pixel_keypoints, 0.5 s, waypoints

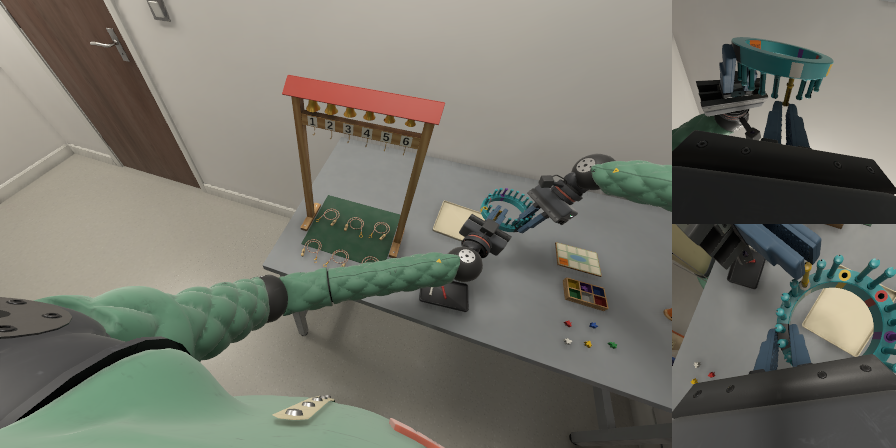R 530 5 833, -51 64 58, -25 -75 61, 17. L 457 -33 807, 66 -65 38, -75 -54 38, 8. Head 17 51. Camera 825, -1 -62 -78

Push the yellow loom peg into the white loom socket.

R721458500684504506680497494 L640527511657482509664488513 E500500
